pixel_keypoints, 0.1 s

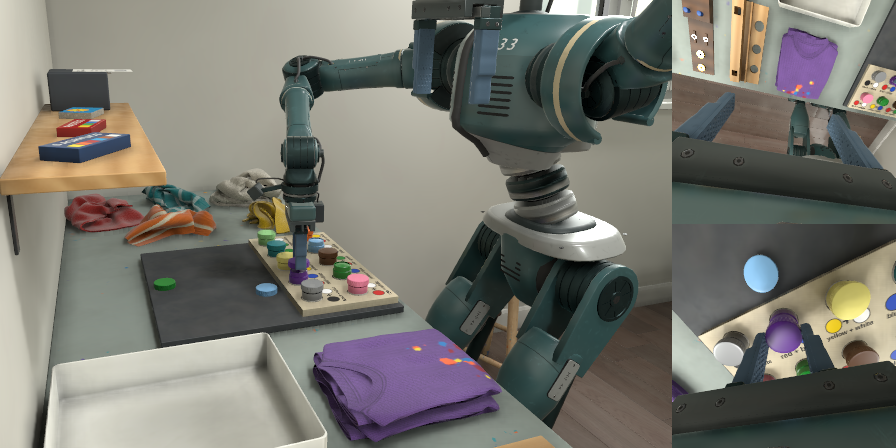R -71 68 1178, -2 95 30, -16 -30 94, 40. L 127 -153 679, -2 96 29, -36 -28 89, 110. Base. Camera 1213, 2 -96 -30

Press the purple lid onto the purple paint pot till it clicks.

R463464501464558505461545496 B500500500
